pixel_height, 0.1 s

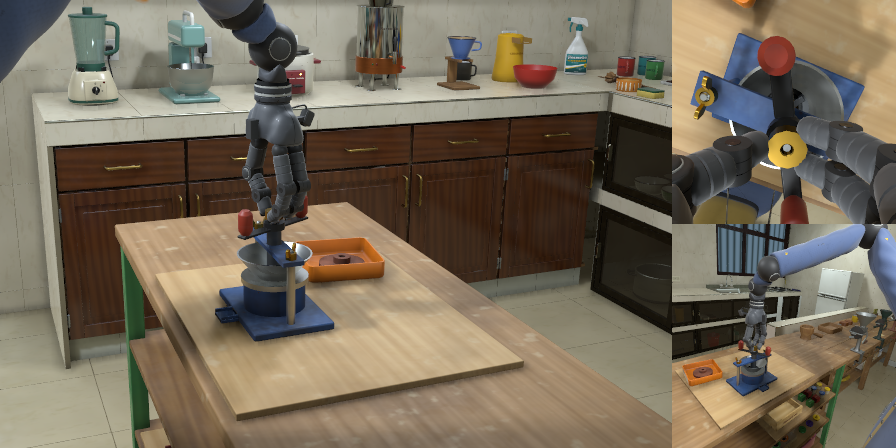R -97 415 1387, 0 100 1, 66 1 -75, 18, tips 0 -22 176, 15 19 178, -15 19 178. Base. Camera 616, 1 30 95, 100 -2 0

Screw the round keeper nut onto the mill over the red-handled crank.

R273206201500549501485t500515494i500489496m500490497 B500500500
